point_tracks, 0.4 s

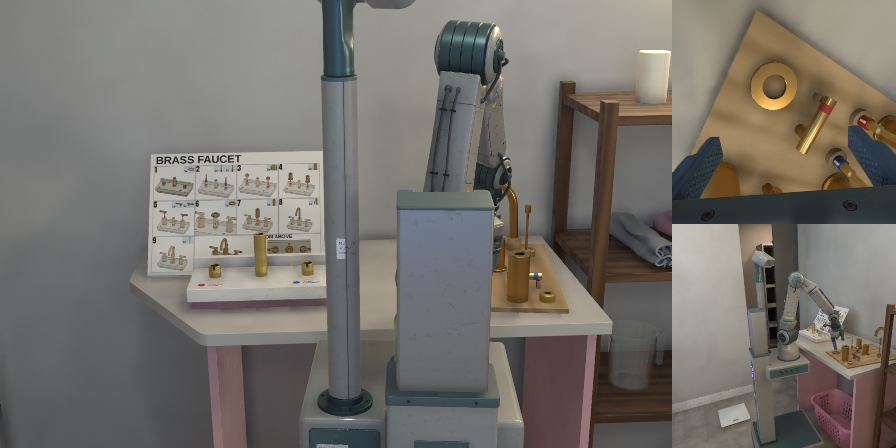R 286 74 1806, -8 82 56, -46 -53 71, 110. Base. Camera 706, -2 -96 -29
0: (479.3, 210.9, 1.738)
1: (487.7, 275.4, 1.759)
2: (452.5, 241.1, 1.852)
base: (0.000, 0.000, 0.000)

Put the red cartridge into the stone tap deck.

0: (469.4, 208.9, 1.774)
1: (446.5, 266.5, 1.818)
2: (459.7, 226.0, 1.906)
